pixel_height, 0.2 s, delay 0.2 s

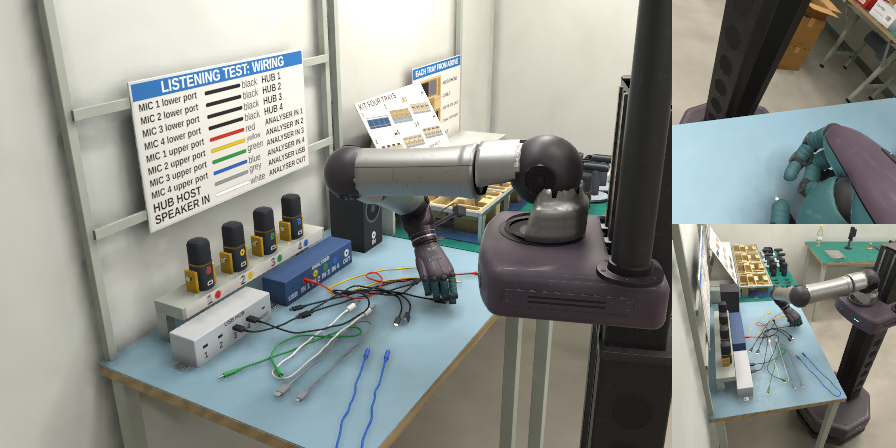R 225 716 1379, 17 99 4, 18 1 -98, 10, tips 17 30 106, 18 65 108, 6 44 74, -10 41 64, -22 40 58. Base. Camera 729, -2 35 94, 100 4 0

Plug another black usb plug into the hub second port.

R437291037500500500501t500500500i500500500m500500500r500499502l501500501
